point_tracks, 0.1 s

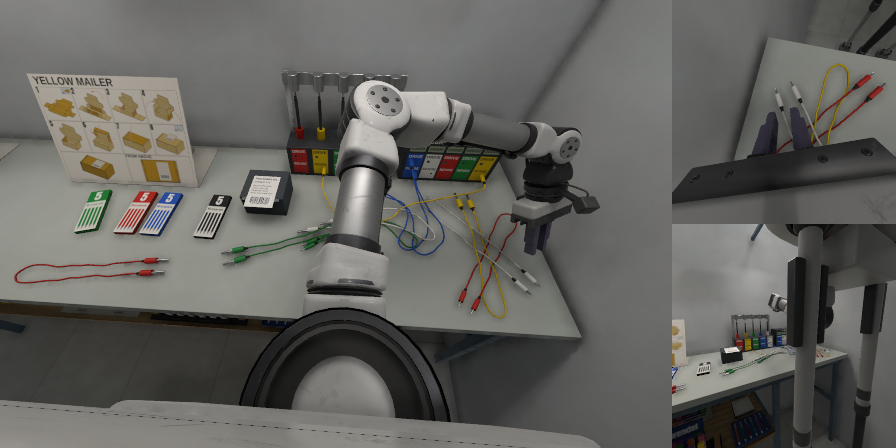R 447 51 569, 19 89 42, -92 31 -23, 19. Base. Head 4 54. Camera 585, 0 -59 -81
0: (542.3, 195.9, 0.518)
1: (540.5, 242.8, 0.574)
2: (527.8, 248.5, 0.565)
base: (0.000, 0.000, 0.000)
head: (0.063, 0.944)

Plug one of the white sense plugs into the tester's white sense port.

0: (541.6, 210.9, 0.530)
1: (541.0, 253.9, 0.588)
2: (529.9, 261.0, 0.577)
head: (0.060, 0.942)
